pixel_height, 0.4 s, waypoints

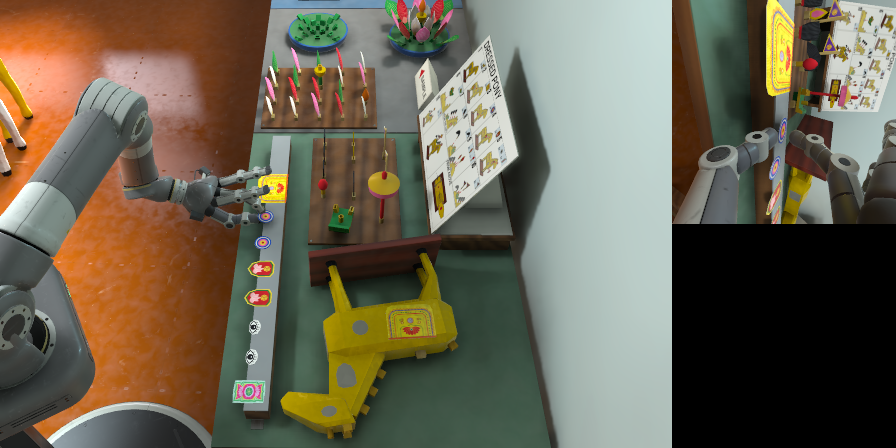R -214 1205 1016, 91 41 -1, 41 -91 -1, 14, tips 0 -20 176, 30 125 157, 0 17 178, -30 125 157. Base. Camera 1266, -1 78 63, 100 1 0

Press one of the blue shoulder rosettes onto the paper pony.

R255202103500502500499t500501500i500500500m500500500r500499501 B500500500
